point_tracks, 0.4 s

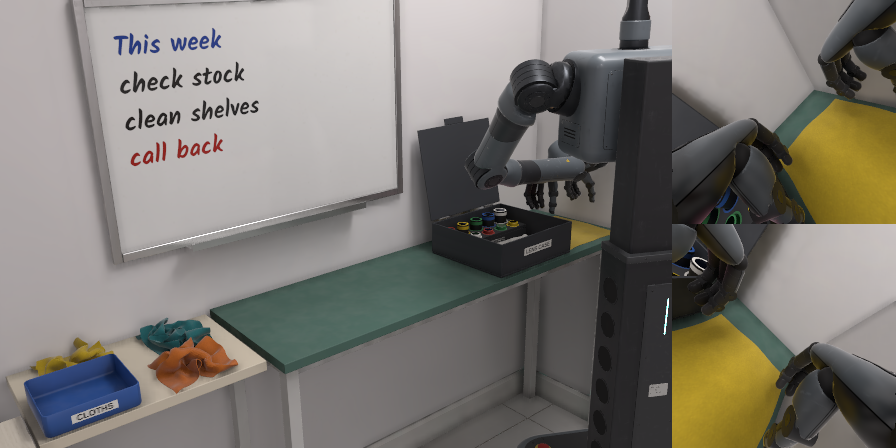R 810 -93 2242, 13 92 36, -62 -21 76, 47, tips 12 0 123, 25 64 124, 6 64 124, -14 64 121. L 666 -60 2152, 7 95 31, 36 27 -89, 47, tips 12 0 123, 25 -64 125, 6 -64 125, -14 -64 121. Base. Camera 740, -5 -95 -30
0: (577.2, 160.9, 2.199)
1: (586.3, 197.0, 2.217)
2: (568.4, 193.5, 2.268)
3: (0.012, 0.000, 0.123)
4: (0.025, 0.064, 0.124)
5: (0.006, 0.064, 0.124)
6: (-0.014, 0.064, 0.121)
10: (543.7, 167.9, 2.114)
11: (549.3, 206.9, 2.122)
12: (535.9, 201.7, 2.182)
13: (0.012, 0.000, 0.123)
14: (0.025, -0.064, 0.125)
15: (0.006, -0.064, 0.125)
16: (-0.014, -0.064, 0.121)
base: (0.000, 0.000, 0.000)

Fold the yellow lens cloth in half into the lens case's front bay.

0: (576.6, 162.8, 2.205)
1: (585.7, 198.9, 2.223)
2: (567.8, 195.3, 2.273)
6: (-0.015, 0.065, 0.121)
10: (543.4, 170.1, 2.120)
11: (548.9, 209.0, 2.127)
12: (535.6, 203.8, 2.187)
16: (-0.015, -0.064, 0.121)
